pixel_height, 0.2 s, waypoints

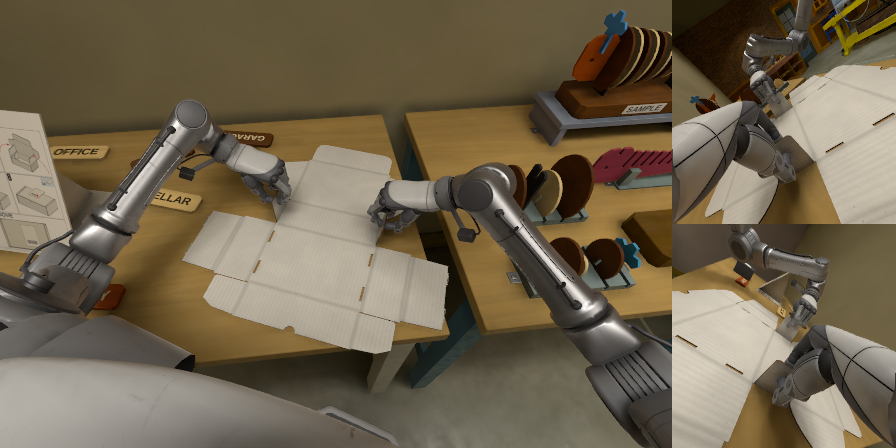R 99 581 422, -29 95 9, -91 -31 29, 0, tips 18 41 122, 20 56 123, 7 50 69, -11 46 60. L -128 581 485, 29 95 -7, -93 30 23, 0, tips 18 -40 122, 20 -56 123, 7 -49 67, -11 -47 60. Base. Head 22 54. Camera 626, 0 81 59, 100 0 0

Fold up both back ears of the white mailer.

R393231045500509500500t504518492i502491495m500499498r500500500 L292202045500509499501t504482492i502509495m500500501r500500500 B500500500 E499499
